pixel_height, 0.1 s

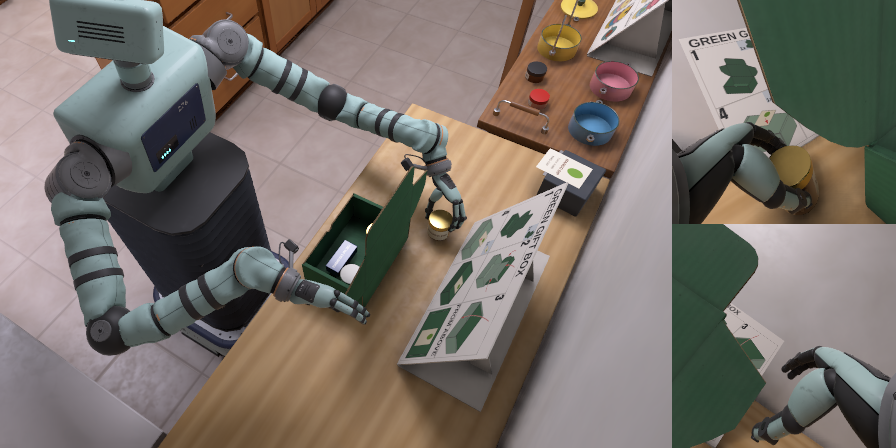R -14 936 413, 63 76 -15, 63 -62 -47, 70, tips 12 -2 104, 18 81 105, 3 80 105. L 207 1080 708, -22 86 -46, -76 14 63, 53, tips 12 -6 105, 18 -71 106, 3 -71 105. Base. Camera 1130, -4 84 55, 100 4 0

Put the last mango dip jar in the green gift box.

R348310194500500500499t500500500i500500500m500500500 L437205072500500500485t501488499i500509499m500505499 B500500500
